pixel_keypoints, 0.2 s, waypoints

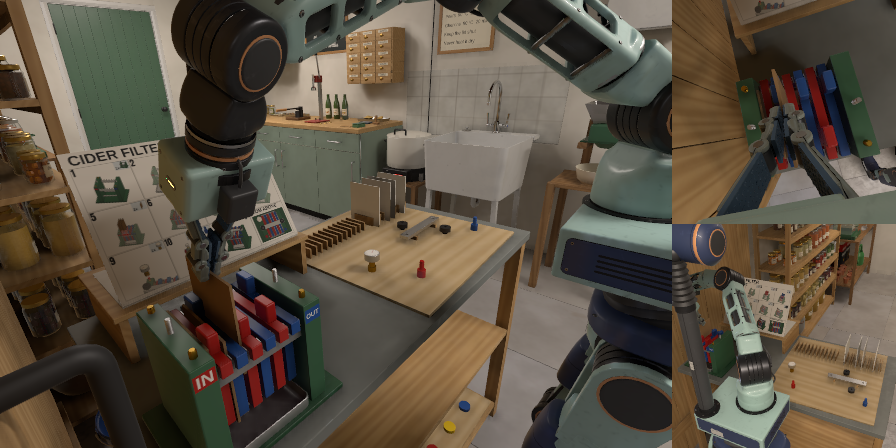R -168 52 469, -30 69 66, 70 -30 64, 3. Base. Camera 486, -4 -92 -38

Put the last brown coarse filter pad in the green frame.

R383503539369599536381591529
